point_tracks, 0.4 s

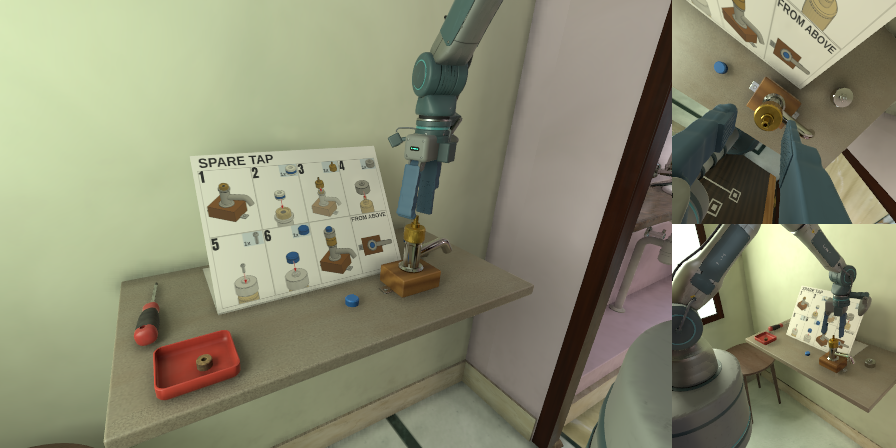R 178 -33 697, -2 94 35, 67 -25 70, 57. Base. Camera 381, 2 -93 -36
0: (429.3, 147.3, 0.655)
1: (412.6, 210.9, 0.670)
2: (431.2, 202.9, 0.724)
base: (0.000, 0.000, 0.000)

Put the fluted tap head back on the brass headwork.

0: (431.0, 136.1, 0.727)
1: (419.9, 194.6, 0.737)
2: (428.5, 187.1, 0.801)
